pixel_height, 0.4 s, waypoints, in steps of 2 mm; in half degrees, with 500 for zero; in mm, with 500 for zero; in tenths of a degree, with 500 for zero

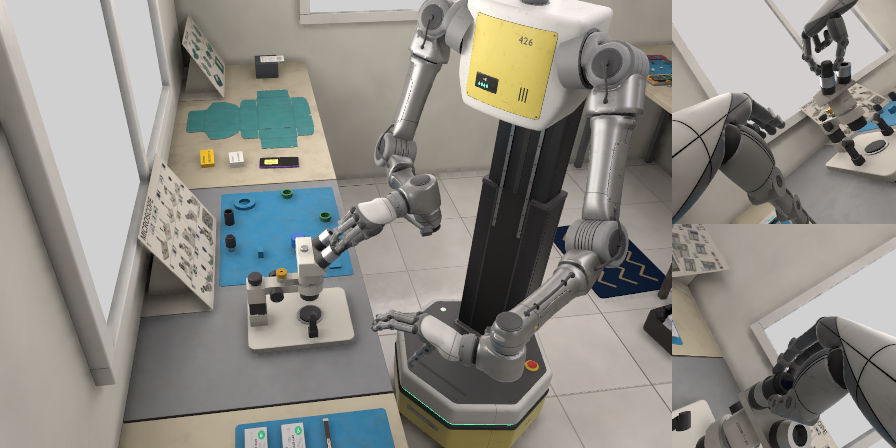R 19 864 1098, -69 72 -6, -56 -58 -59, 24, tips 15 28 134, 26 68 136, 7 69 135, -11 47 60. L 140 964 891, -69 67 27, 62 75 -25, 104, tips 9 10 133, 25 -112 135, 6 -113 135, -11 -113 131. Base. Camera 1891, 0 59 81, 100 -1 0

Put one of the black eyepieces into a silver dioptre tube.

R341244514500500500504t500497500i500502500m500502500r500500500 L396339464500500500500t500500500m500500500 B500500500
